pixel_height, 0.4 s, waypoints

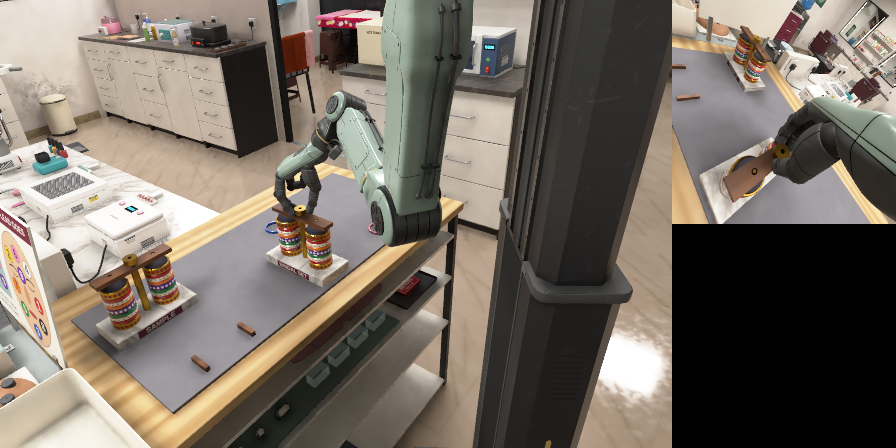R -125 547 1005, 0 100 -1, -99 0 17, 21, tips 19 35 148, 31 75 150, 8 76 149, -13 49 75. Base. Camera 723, -4 51 86, 100 7 0

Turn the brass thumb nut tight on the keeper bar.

R299207176501551500484t503515497i498490498m499494498r500501495 B500500500
